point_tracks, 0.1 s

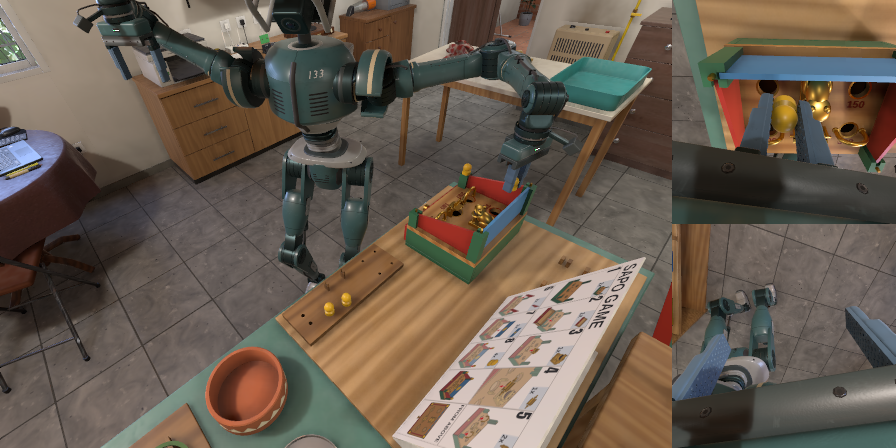R -482 -375 847, 7 73 68, -95 -16 26, 110. L 424 -95 805, 6 74 67, -86 39 -34, 22. Base. Camera 712, -7 -73 -68
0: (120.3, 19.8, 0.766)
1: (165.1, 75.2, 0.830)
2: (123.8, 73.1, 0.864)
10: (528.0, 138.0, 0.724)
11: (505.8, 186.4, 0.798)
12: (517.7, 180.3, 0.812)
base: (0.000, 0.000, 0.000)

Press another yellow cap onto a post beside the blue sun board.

0: (120.3, 19.9, 0.766)
1: (165.2, 75.3, 0.830)
2: (123.9, 73.2, 0.864)
10: (545.3, 131.7, 0.739)
11: (525.5, 178.6, 0.815)
12: (529.9, 175.3, 0.824)
